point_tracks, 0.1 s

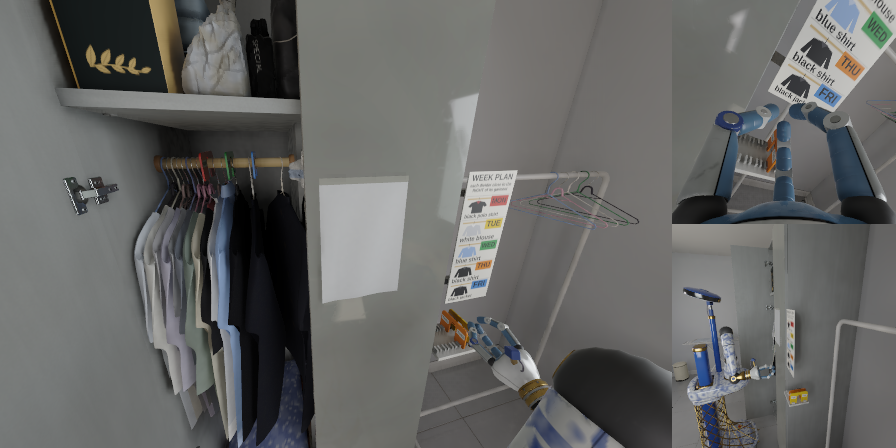R 380 273 600, -19 -47 86, 98 -8 18, 14, tips 0 -15 147, 13 8 146, -13 7 147. Base. Head -24 19. Camera 1659, 0 -95 -32
0: (517.0, 371.4, 0.497)
1: (471.3, 326.0, 0.597)
2: (482.5, 323.9, 0.603)
3: (0.000, -0.015, 0.147)
4: (0.013, 0.008, 0.146)
5: (-0.013, 0.007, 0.147)
base: (0.000, 0.000, 0.000)
head: (-0.418, 0.330)

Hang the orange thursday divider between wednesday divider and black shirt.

0: (524.6, 385.0, 0.513)
1: (478.9, 338.9, 0.615)
2: (489.7, 336.8, 0.620)
